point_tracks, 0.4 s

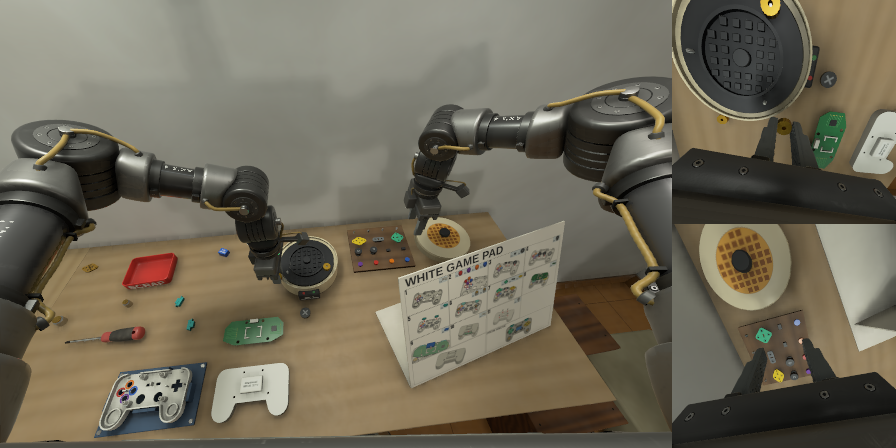R 225 -2 718, 2 65 76, 7 75 -65, 50. L -156 137 677, 2 66 75, 1 75 -66, 19. Base. Camera 701, -2 -65 -76
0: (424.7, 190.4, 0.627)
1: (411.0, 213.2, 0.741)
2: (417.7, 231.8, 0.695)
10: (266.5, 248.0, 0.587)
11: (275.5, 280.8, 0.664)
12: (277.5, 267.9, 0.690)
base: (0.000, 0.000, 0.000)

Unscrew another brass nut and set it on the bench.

0: (424.6, 190.4, 0.627)
1: (411.0, 213.2, 0.741)
2: (417.7, 231.8, 0.695)
10: (261.2, 257.4, 0.580)
11: (268.8, 285.3, 0.665)
12: (274.9, 280.2, 0.674)
